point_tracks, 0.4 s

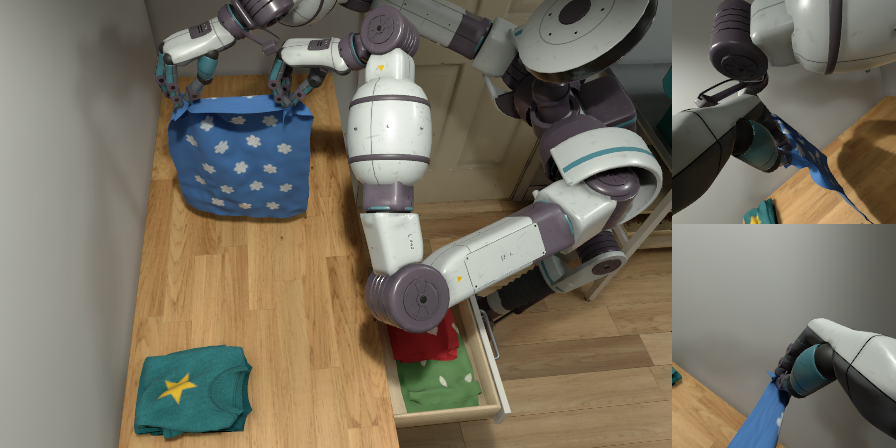R -303 -247 1054, -35 64 68, -89 0 -46, 0, tips 20 46 154, 30 62 154, 8 63 155. L -94 -258 1077, -38 53 76, 92 34 22, 0, tips 20 -47 154, 29 -64 155, 4 -59 153. Base. Camera 2019, 5 -61 -79
0: (190.3, 43.0, 0.973)
1: (184.9, 97.0, 1.059)
2: (174.5, 95.9, 1.049)
3: (0.020, 0.046, 0.154)
4: (0.030, 0.062, 0.154)
5: (0.008, 0.063, 0.155)
10: (308.5, 46.8, 0.986)
11: (292.8, 95.5, 1.079)
12: (283.4, 91.6, 1.075)
13: (0.020, -0.047, 0.154)
14: (0.029, -0.064, 0.155)
15: (0.004, -0.059, 0.153)
base: (0.000, 0.000, 0.000)

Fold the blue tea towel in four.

0: (190.1, 42.6, 0.974)
1: (184.6, 96.7, 1.060)
2: (174.1, 95.5, 1.050)
3: (0.025, 0.082, 0.138)
4: (0.028, 0.042, 0.143)
5: (0.007, 0.050, 0.148)
10: (308.1, 46.4, 0.987)
11: (292.6, 95.2, 1.080)
12: (283.2, 91.3, 1.076)
13: (0.026, -0.084, 0.137)
14: (0.029, -0.038, 0.143)
15: (0.007, -0.050, 0.148)
